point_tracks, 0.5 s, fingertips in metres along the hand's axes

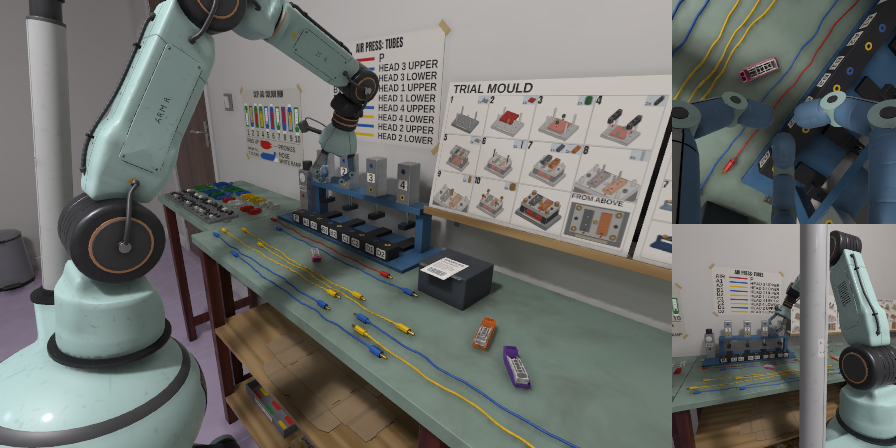R -25 -112 950, -28 77 58, 65 -29 70, 19, tips 0 -17 133, 15 8 133, -15 9 132. Base. Camera 438, -2 -94 -34
0: (338.6, 136.2, 0.880)
1: (320.1, 180.5, 0.936)
2: (330.4, 177.2, 0.963)
3 thumb: (0.000, -0.017, 0.133)
4 index: (0.015, 0.008, 0.133)
5 middle: (-0.015, 0.009, 0.132)
base: (0.000, 0.000, 0.000)

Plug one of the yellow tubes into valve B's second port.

0: (312.4, 155.6, 0.926)
1: (290.7, 191.0, 0.992)
2: (304.6, 193.5, 1.007)
4 index: (0.015, 0.009, 0.133)
5 middle: (-0.015, 0.009, 0.133)
